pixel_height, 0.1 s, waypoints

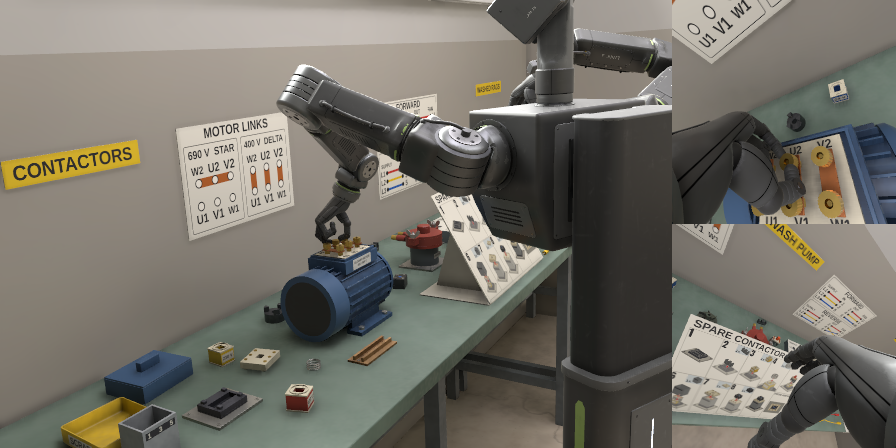R 442 167 1617, 0 100 0, -50 0 86, 81, tips 13 -10 103, 18 89 104, 3 90 105, -11 90 102, -24 88 86. L -26 410 1505, 17 99 -2, 98 -17 -12, 5, tips 19 -27 90, 15 -53 93, 5 -37 55, -8 -33 49, -18 -33 44. Base. Camera 599, -2 23 97, 100 7 0

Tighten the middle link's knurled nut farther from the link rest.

R523121432 L336243187500509500495t499481488i504521485m500499498r500500500l500499499 B500500500
